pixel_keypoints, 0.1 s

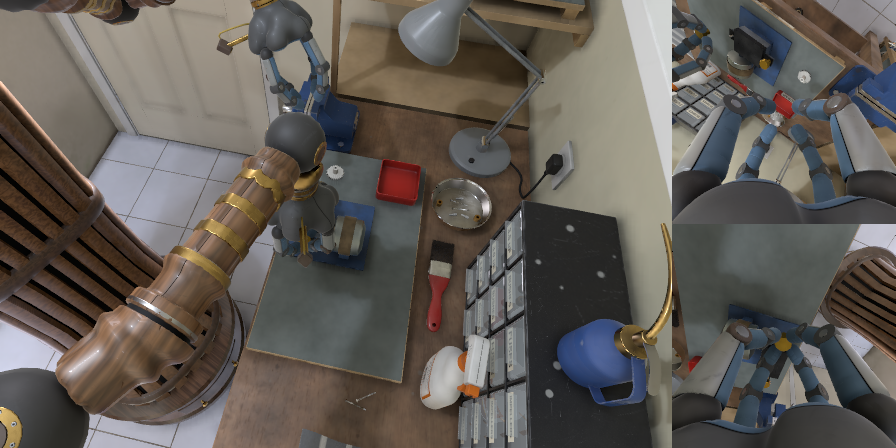R -63 29 788, -3 49 87, -78 -56 28, 18, tips 0 -20 178, 18 0 178, 0 18 178, -19 0 178. L -62 -271 838, 34 74 58, -79 -11 60, 39, tips 0 30 179, 29 0 179, 0 -29 179, -29 0 179. Camera 876, 4 -49 -87

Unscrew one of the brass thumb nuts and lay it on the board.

R462484492467539493463524492t500520488i473498482m499476485r527495483 L449233492463314507479322493i500500500m500500500r500500500
